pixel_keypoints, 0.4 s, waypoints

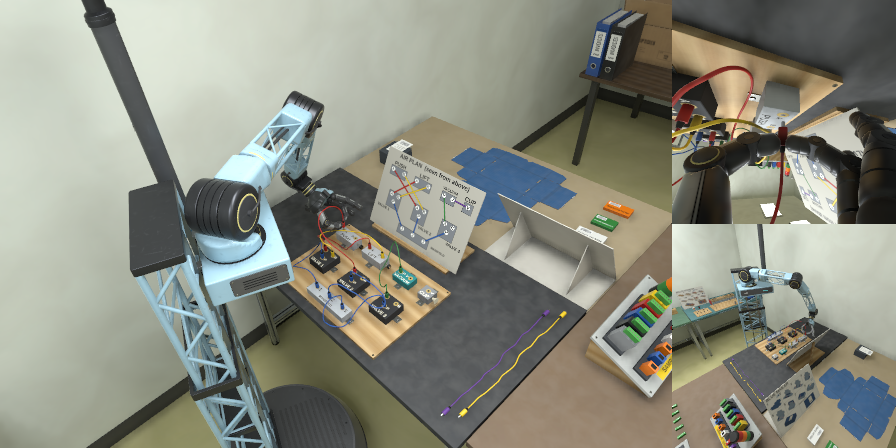R 28 -4 1991, 71 70 10, 52 -61 60, 5, tips 0 -16 158, 30 94 176, 0 12 160, -30 94 177. Camera 1393, -11 -75 -66

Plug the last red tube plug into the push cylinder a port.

R485469503505501505506498501t500506496i500500501m500491495r500499500
